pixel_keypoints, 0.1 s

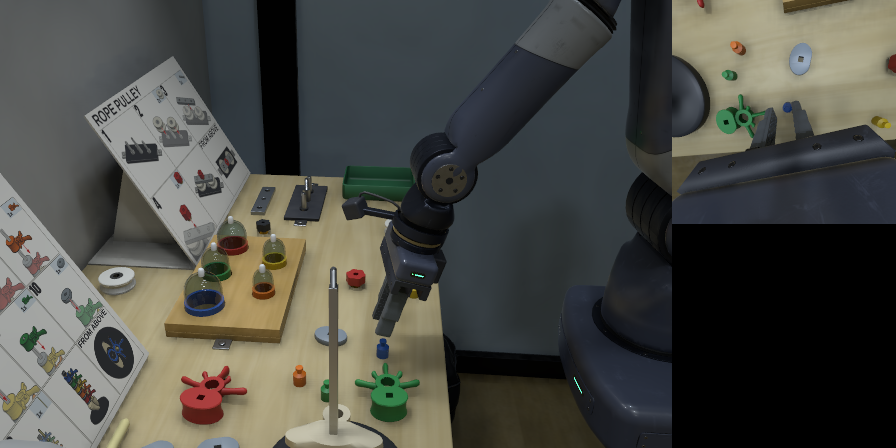R 63 126 851, -28 86 43, -6 -46 89, 25. Base. Camera 558, 0 -89 -45

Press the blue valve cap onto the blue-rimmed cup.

B500500500
